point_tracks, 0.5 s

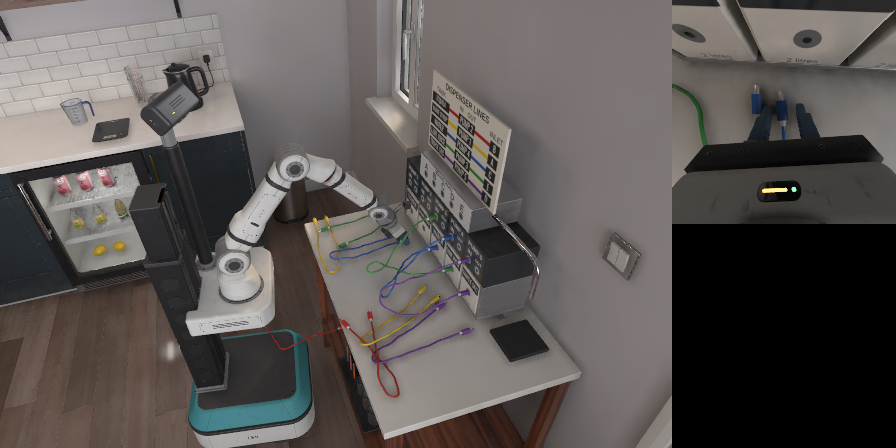R 260 58 1823, 50 52 69, 42 55 -72, 34. Base. Camera 1997, -6 -78 -63
0: (389.5, 221.7, 1.740)
1: (399.0, 234.1, 1.842)
2: (406.4, 242.2, 1.803)
base: (0.000, 0.000, 0.000)

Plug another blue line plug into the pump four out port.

0: (389.6, 221.8, 1.740)
1: (401.3, 236.6, 1.830)
2: (404.1, 239.7, 1.816)
